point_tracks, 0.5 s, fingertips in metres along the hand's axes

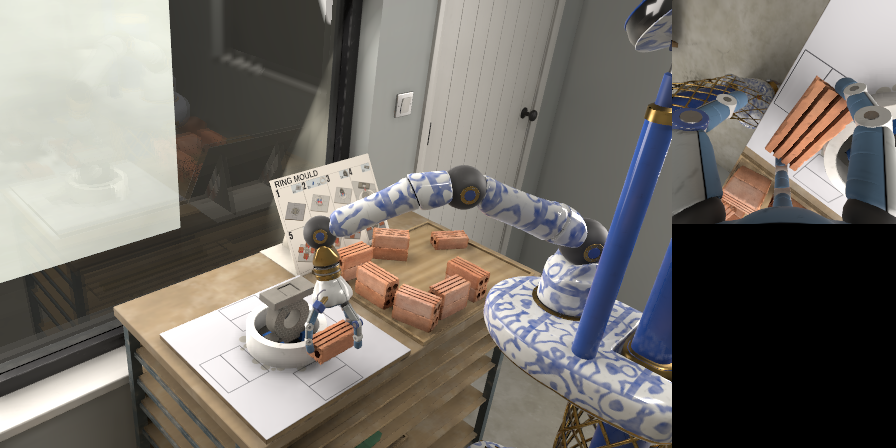R 11 259 1363, 18 96 23, -67 -6 74, 116, tips 0 -54 147, 65 32 149, -64 32 149. Base. Camera 984, 7 -88 -46
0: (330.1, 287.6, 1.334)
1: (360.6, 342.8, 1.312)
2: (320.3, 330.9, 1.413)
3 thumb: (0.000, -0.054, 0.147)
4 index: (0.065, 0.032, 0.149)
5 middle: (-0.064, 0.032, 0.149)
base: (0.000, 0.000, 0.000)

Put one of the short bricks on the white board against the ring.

0: (325.1, 307.9, 1.345)
1: (352.5, 362.5, 1.328)
2: (316.9, 350.7, 1.417)
4 index: (0.046, 0.029, 0.152)
5 middle: (-0.044, 0.029, 0.152)
